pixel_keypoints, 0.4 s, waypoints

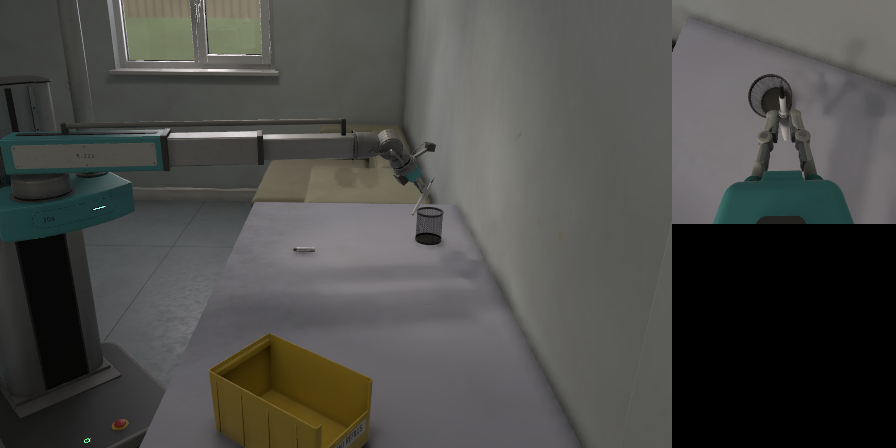R 261 -99 1723, 57 63 53, 38 37 -85, 11. Camera 703, 1 -93 -36

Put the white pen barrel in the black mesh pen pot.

R574400523594434521598437526
